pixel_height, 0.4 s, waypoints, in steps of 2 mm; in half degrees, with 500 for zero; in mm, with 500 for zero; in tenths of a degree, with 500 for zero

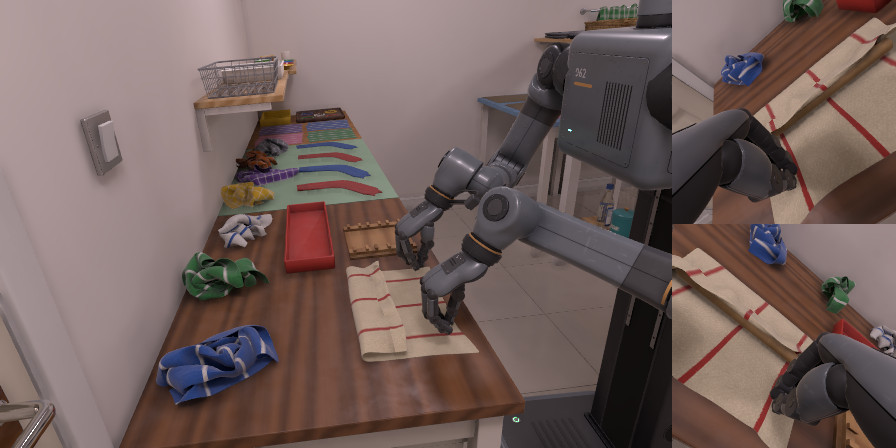R 143 483 844, 7 100 0, -99 7 -8, 0, tips 16 42 124, 24 52 125, 6 51 124, -13 51 121. L 158 486 644, 8 100 0, 99 -8 7, 0, tips 16 -42 124, 24 -53 125, 6 -51 125, -13 -51 121. Base. Camera 1325, -3 41 91, 100 8 0

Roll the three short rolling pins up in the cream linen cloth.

R416260423500500499501t501502499i500497499m500499499r500500500 L444315422500500498500t501497499i500503499m500501500r500500500
